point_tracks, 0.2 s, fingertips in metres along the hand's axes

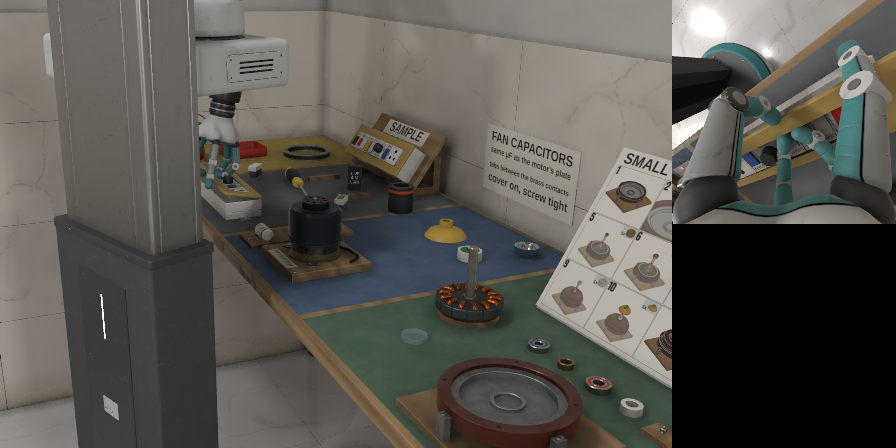R -300 -112 1811, -22 95 21, 88 9 47, 19, tips 0 -19 132, 89 -29 145, 10 14 132, -10 14 132, -97 -32 142. Base. Camera 544, 2 -95 -32
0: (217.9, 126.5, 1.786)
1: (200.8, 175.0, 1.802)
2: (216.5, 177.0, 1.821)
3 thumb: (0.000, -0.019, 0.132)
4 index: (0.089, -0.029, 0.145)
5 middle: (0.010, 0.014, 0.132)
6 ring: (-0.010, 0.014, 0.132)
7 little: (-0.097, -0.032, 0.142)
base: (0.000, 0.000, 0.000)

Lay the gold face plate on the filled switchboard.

0: (217.8, 127.0, 1.786)
1: (200.8, 175.4, 1.802)
2: (216.1, 177.4, 1.820)
3 thumb: (0.000, -0.020, 0.132)
5 middle: (0.010, 0.015, 0.132)
6 ring: (-0.011, 0.014, 0.132)
7 little: (-0.098, -0.032, 0.142)
